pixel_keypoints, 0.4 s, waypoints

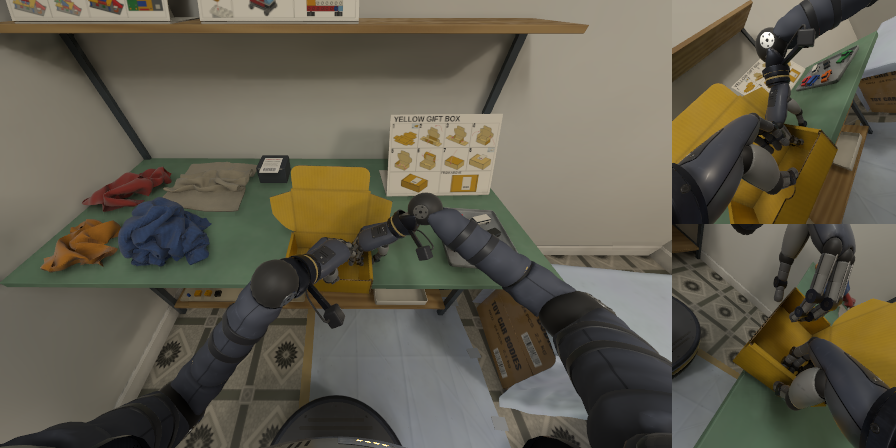R 92 105 637, -1 65 76, -100 0 -1, 14, tips 16 37 123, 21 66 125, 4 66 125, -13 64 121, -27 63 109. L 16 109 543, 18 45 87, -61 75 -25, 36, tips 15 -21 124, 21 -72 126, 4 -72 125, -12 -73 121, -28 -75 110. Base. Head 0 46. Camera 575, 0 -70 -72

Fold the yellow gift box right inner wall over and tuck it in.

R537517508535554506528554506t502529485i500483495m500491497r500498499l500500500 L529565508528597511538562515i500500500m500501500r500500501l500500500 B500500500
